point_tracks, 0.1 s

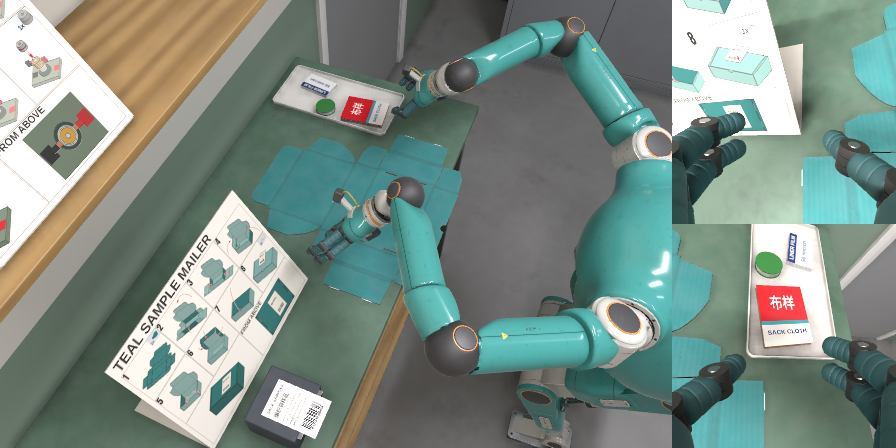R 167 -322 1490, -45 1 89, 39 -90 21, 58, tips 0 -38 145, 12 37 146, -12 37 146. L -26 42 1247, -67 41 62, 39 -52 76, 59, tips 0 39 145, 12 -37 146, -12 -37 146. Base. Camera 1199, -4 -57 -82
0: (428.9, 86.0, 1.383)
1: (395.1, 109.6, 1.482)
2: (406.3, 83.2, 1.498)
3: (0.000, -0.038, 0.145)
4: (0.012, 0.037, 0.146)
5: (-0.012, 0.037, 0.146)
10: (362.0, 219.5, 1.172)
11: (330.0, 232.7, 1.277)
12: (314.8, 253.1, 1.216)
13: (0.000, 0.039, 0.145)
14: (0.012, -0.037, 0.146)
15: (-0.012, -0.037, 0.146)
base: (0.000, 0.000, 0.000)

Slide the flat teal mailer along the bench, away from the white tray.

0: (424.0, 97.2, 1.416)
1: (391.2, 119.6, 1.515)
2: (402.4, 93.4, 1.531)
3: (0.000, -0.039, 0.145)
4: (0.012, 0.038, 0.146)
5: (-0.012, 0.038, 0.146)
10: (358.6, 228.6, 1.203)
11: (327.8, 240.6, 1.308)
12: (312.7, 261.1, 1.247)
13: (0.000, 0.039, 0.146)
14: (0.012, -0.038, 0.146)
15: (-0.012, -0.038, 0.146)
